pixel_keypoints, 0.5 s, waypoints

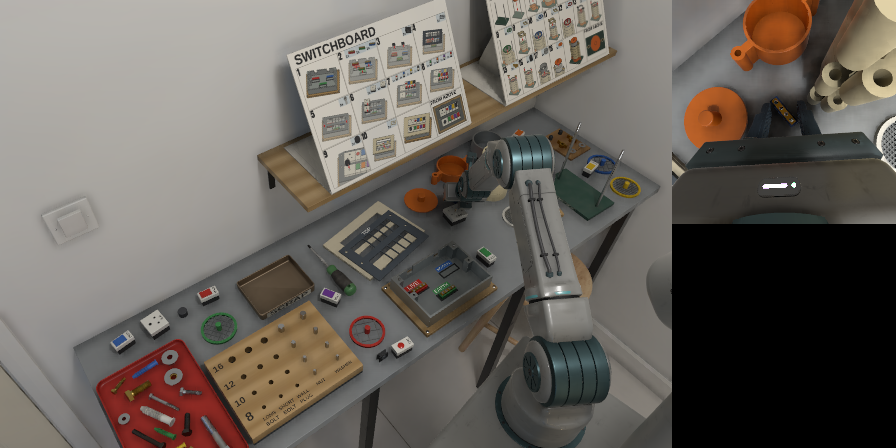R 351 -76 1647, 0 11 99, 100 2 0, 37. Base. Camera 1182, 0 -68 -74

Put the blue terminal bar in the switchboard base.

R629449501616459501623460501 B500500500
